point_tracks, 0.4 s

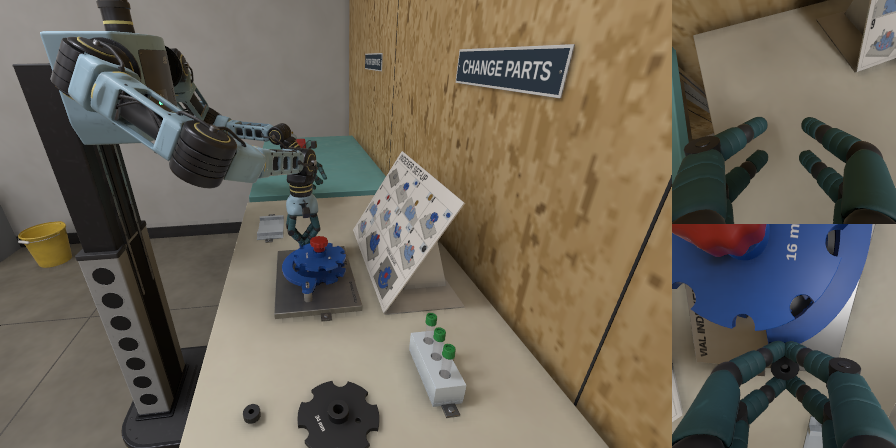R -90 40 965, 1 90 44, -97 11 -21, 0, tips 19 -5 130, 19 6 130, -19 7 131, -19 -4 130. L -65 -160 1288, 63 76 17, -27 42 -87, 31, tips 19 24 131, 19 -23 131, -19 -24 131, -19 23 131. Base. Camera 1378, -1 -90 -44
0: (300.6, 197.3, 0.912)
1: (306.4, 236.9, 0.967)
2: (299.3, 237.7, 0.963)
3: (0.019, -0.005, 0.130)
4: (0.019, 0.006, 0.130)
5: (-0.019, 0.007, 0.131)
6: (-0.019, -0.004, 0.130)
10: (296.7, 154.8, 1.268)
11: (315.5, 182.3, 1.266)
12: (319.7, 178.1, 1.310)
13: (0.019, 0.024, 0.131)
14: (0.019, -0.023, 0.131)
15: (-0.019, -0.024, 0.131)
16: (-0.019, 0.023, 0.131)
base: (0.000, 0.000, 0.000)

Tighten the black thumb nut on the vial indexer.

0: (300.2, 197.3, 0.913)
1: (304.8, 238.5, 0.959)
2: (300.5, 236.0, 0.972)
3: (0.018, 0.006, 0.125)
4: (0.019, -0.012, 0.120)
5: (-0.019, -0.012, 0.121)
6: (-0.019, 0.012, 0.120)
10: (296.6, 154.8, 1.267)
11: (315.4, 182.3, 1.266)
12: (319.6, 178.0, 1.310)
13: (0.019, 0.023, 0.131)
14: (0.019, -0.023, 0.132)
15: (-0.019, -0.023, 0.131)
